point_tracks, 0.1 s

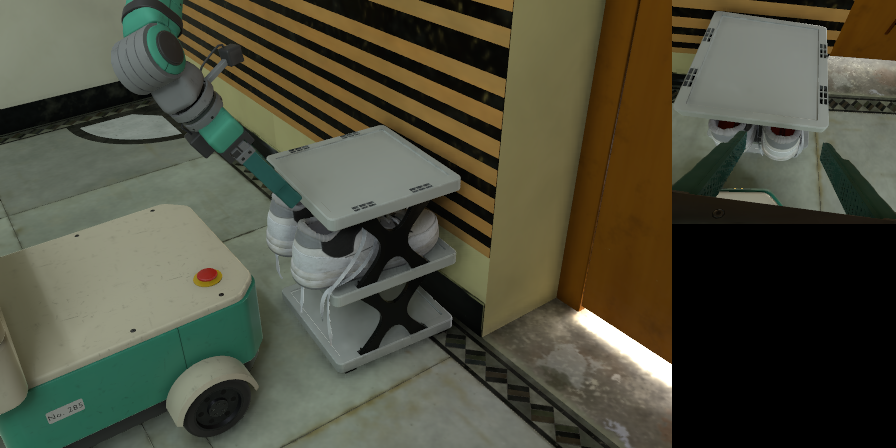R -90 -63 1038, 54 54 65, 45 46 -76, 96. Camera 885, -5 -84 -54
0: (225.7, 133.2, 0.960)
1: (262.4, 166.5, 1.082)
2: (291.5, 198.2, 0.994)

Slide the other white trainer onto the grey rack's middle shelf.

0: (225.0, 130.2, 0.957)
1: (262.0, 163.5, 1.079)
2: (291.3, 195.1, 0.991)
